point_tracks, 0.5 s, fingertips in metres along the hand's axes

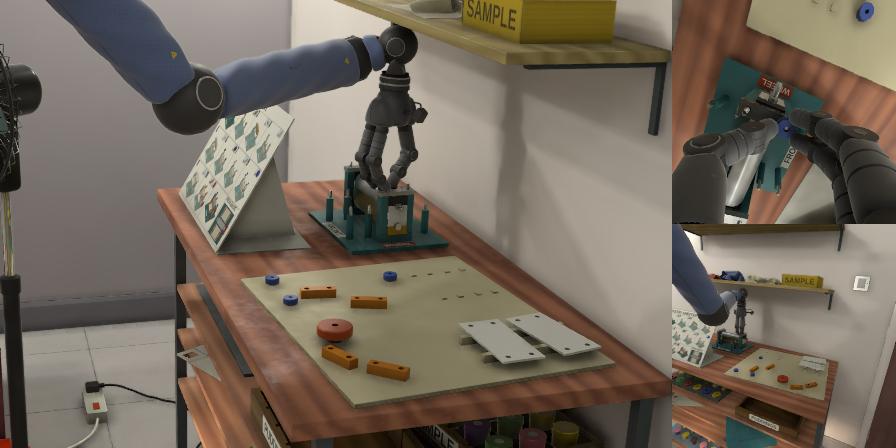R 99 -88 2153, -7 96 27, -76 12 -63, 12, tips 0 -18 175, 15 15 177, -15 18 177. Base. Camera 1464, 4 -95 -30
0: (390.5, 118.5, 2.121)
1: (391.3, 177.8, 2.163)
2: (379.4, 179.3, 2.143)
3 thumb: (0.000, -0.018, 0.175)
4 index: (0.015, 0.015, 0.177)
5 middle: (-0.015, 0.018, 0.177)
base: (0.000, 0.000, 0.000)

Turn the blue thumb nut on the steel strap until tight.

0: (390.5, 118.7, 2.122)
1: (391.6, 177.9, 2.164)
2: (378.5, 179.5, 2.142)
3 thumb: (0.000, -0.021, 0.175)
4 index: (0.015, 0.017, 0.177)
5 middle: (-0.015, 0.019, 0.178)
base: (0.000, 0.000, 0.001)
